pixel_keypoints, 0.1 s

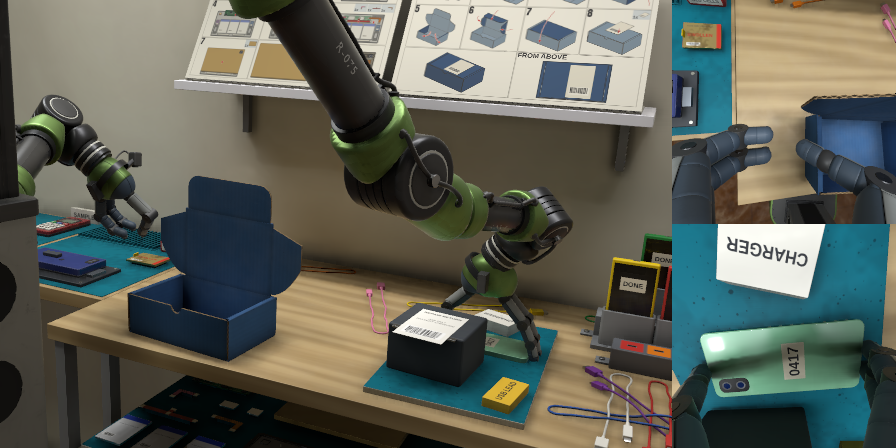R 245 196 1208, -3 96 27, 89 15 -44, 126, tips 0 -85 139, 12 84 140, -12 85 141. L -356 19 1302, 26 81 52, 84 8 -53, 22, tips 0 20 130, 12 -19 130, -12 -19 131. Base. Camera 1308, 5 -97 -24

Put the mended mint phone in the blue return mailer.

R651560497604649497689678497t500515507i500488505m500484506 L273430500309516500293513500t500500500i500500500m500500500 B500500500
